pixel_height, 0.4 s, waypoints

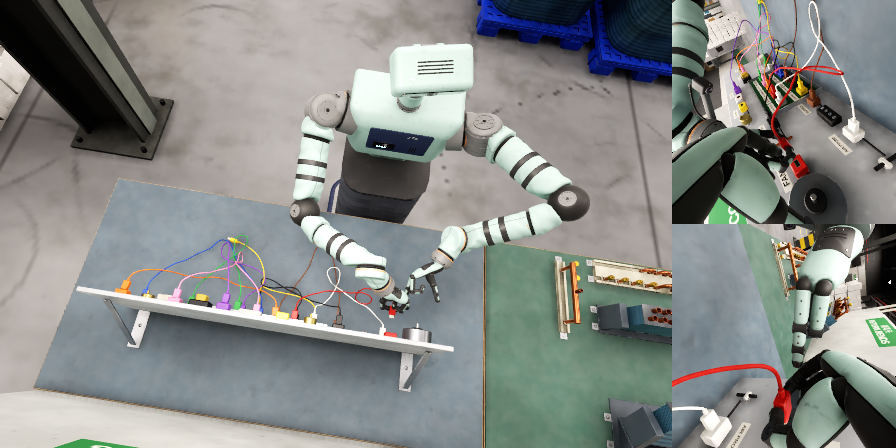R 231 1093 143, -8 87 -49, 99 0 -15, 6, tips 15 26 91, 15 52 92, 5 38 53. L 311 1070 176, -1 39 -92, 100 0 -1, 60, tips 13 11 103, 13 -88 104, 5 -37 62. Base. Camera 1290, 6 93 35, 100 -6 0

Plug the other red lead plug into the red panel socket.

R392318195499500500494t503521487i505479485m500500500 L414305210495499499499t500500500i500499499m500500500 B500500500
